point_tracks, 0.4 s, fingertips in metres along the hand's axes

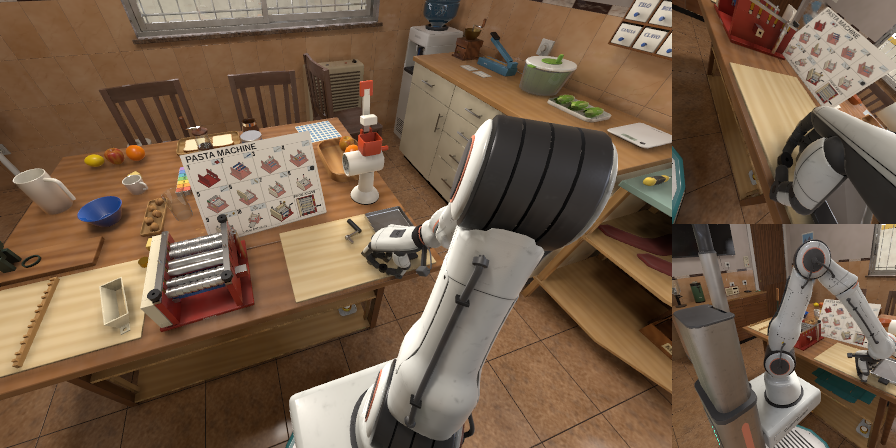R 147 144 862, 0 69 73, -84 -40 38, 8, tips 25 45 154, 25 87 156, 9 62 95, -14 58 85, -30 57 77. Base. Head -18 46. Camera 725, 0 -70 -72
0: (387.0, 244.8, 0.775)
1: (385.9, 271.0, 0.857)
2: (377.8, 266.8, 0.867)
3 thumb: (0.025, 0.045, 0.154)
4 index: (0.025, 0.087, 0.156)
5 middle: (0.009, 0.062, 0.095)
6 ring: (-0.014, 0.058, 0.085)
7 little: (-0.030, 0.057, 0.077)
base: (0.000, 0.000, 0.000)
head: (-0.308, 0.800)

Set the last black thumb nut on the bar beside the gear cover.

0: (388.4, 238.4, 0.755)
1: (385.9, 265.3, 0.839)
2: (380.0, 262.3, 0.846)
3 thumb: (0.025, 0.052, 0.152)
4 index: (0.026, 0.080, 0.153)
5 middle: (0.009, 0.062, 0.090)
6 ring: (-0.014, 0.059, 0.081)
7 little: (-0.030, 0.058, 0.073)
head: (-0.306, 0.801)
